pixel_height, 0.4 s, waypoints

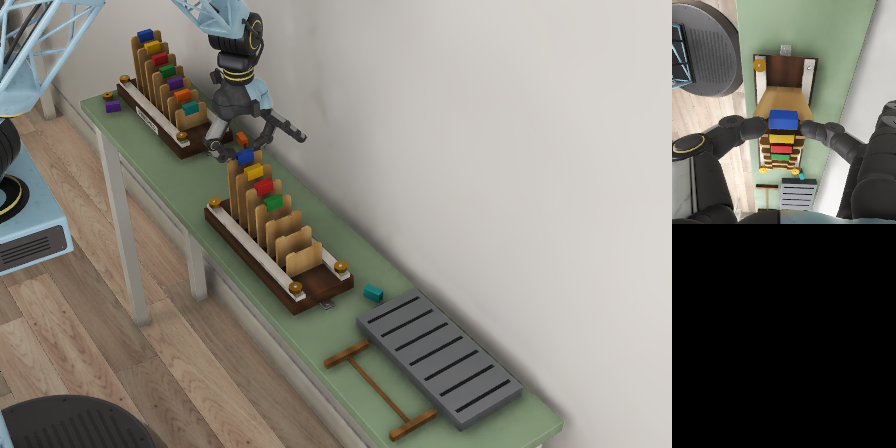R -189 1090 1560, 0 100 0, 82 0 57, 40, tips 0 -33 158, 30 121 160, 0 30 160, -30 121 161. Base. Camera 1284, 0 63 77, 100 0 0

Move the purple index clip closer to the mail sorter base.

R243150198500500500496t500504500i500504496m500498500r500504497 B500500500
